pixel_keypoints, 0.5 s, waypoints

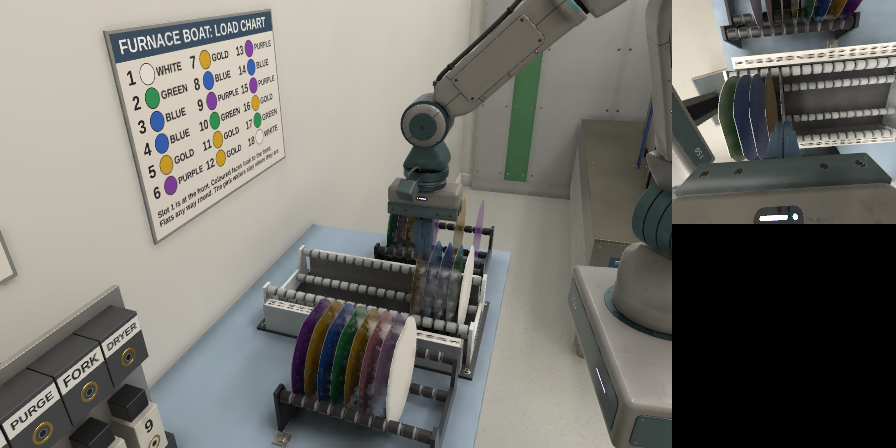R 147 46 833, 4 90 44, -92 -13 36, 0. Base. Camera 572, -5 -90 -44

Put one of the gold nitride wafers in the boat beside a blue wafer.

R588443501594543500577539504 B500500500
